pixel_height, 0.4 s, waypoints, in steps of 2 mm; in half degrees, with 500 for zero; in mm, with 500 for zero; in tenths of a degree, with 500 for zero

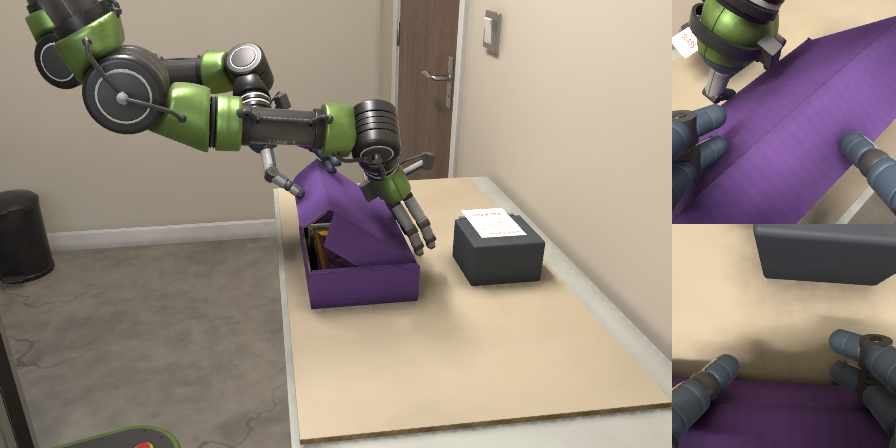R 128 462 944, 42 91 5, 26 -6 -96, 60, tips 0 -39 145, 12 38 147, -12 38 147. L -42 359 969, 71 60 -37, -60 23 -77, 76, tips 0 47 145, 12 -46 146, -12 -45 147. Base. Camera 1389, -1 42 91, 100 2 0

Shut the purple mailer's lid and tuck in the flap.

R414234464501500500501t500500500i500500500m500500500 L314190501519485490501t500499500i500500500m500501501 B500500500
